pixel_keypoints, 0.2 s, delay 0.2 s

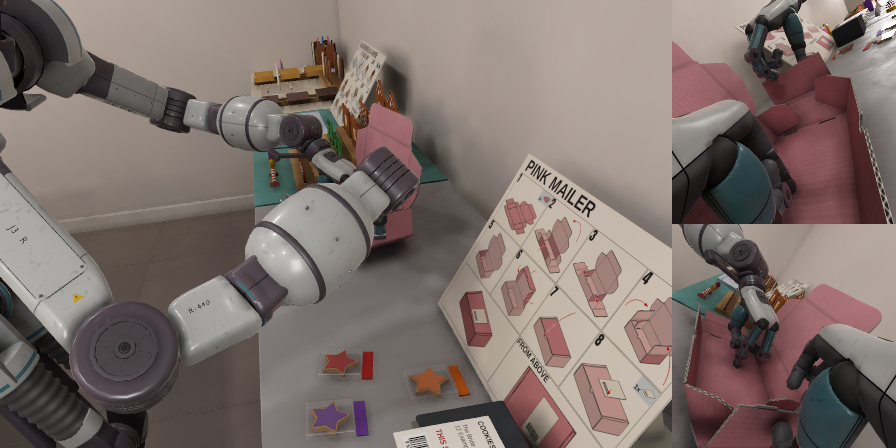R 89 -12 1080, 12 64 75, 6 -76 64, 27, tips 24 26 134, 25 90 136, 8 55 93. L 34 -19 1263, 28 94 20, -64 3 77, 0, tips 30 -52 101, 26 -56 152, 9 -54 93. Base. Camera 571, -9 -89 -45

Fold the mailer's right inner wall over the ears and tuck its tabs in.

R526404531529467546528442536t500500500i500500499m500500500 L501427504512499505517500506t500499500i498489503 B500500500
